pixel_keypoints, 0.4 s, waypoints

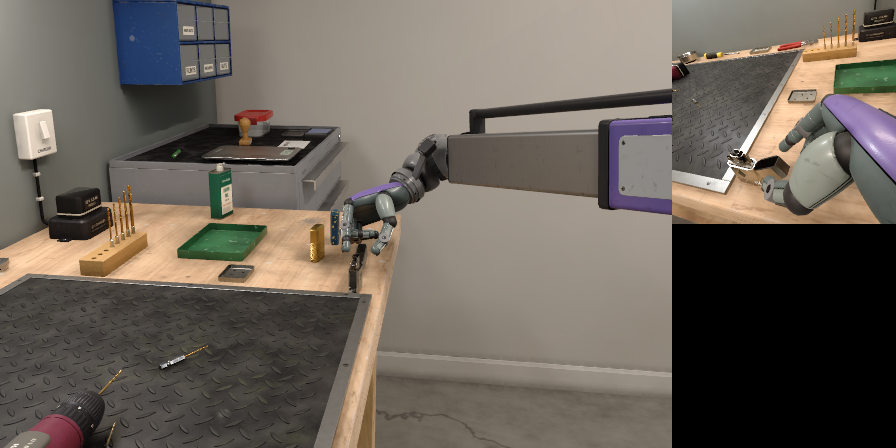R 40 35 1015, -14 83 -54, -98 -5 18, 15, tips 15 24 122, 15 71 123, 6 36 87, -8 31 78, -19 32 71. Camera 368, 0 -96 -28

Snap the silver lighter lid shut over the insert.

R533443499534533500515531499t500505500i500497500m500500500r500500498l501500500
